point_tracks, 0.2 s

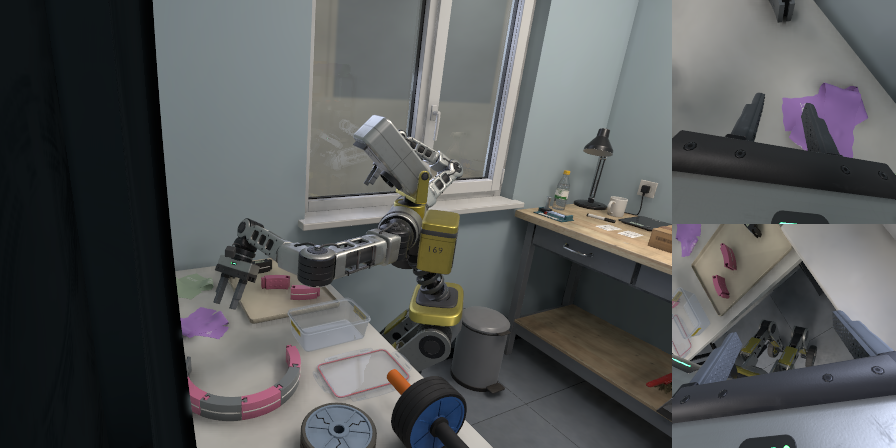R 134 -169 1703, -54 84 0, -9 -6 99, 110. L -304 216 1178, -30 94 -18, -88 -20 42, 46. Base. Camera 705, 6 -95 -32
0: (384.8, 155.2, 1.702)
1: (371.5, 180.0, 1.638)
2: (366.0, 181.2, 1.768)
10: (239.4, 259.6, 1.199)
11: (215.7, 297.8, 1.192)
12: (234.1, 304.4, 1.164)
base: (0.000, 0.000, 0.000)

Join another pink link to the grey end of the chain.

0: (384.8, 155.2, 1.702)
1: (371.5, 179.9, 1.638)
2: (366.0, 181.1, 1.768)
10: (253.1, 253.4, 1.251)
11: (229.4, 288.1, 1.255)
12: (244.0, 295.7, 1.217)
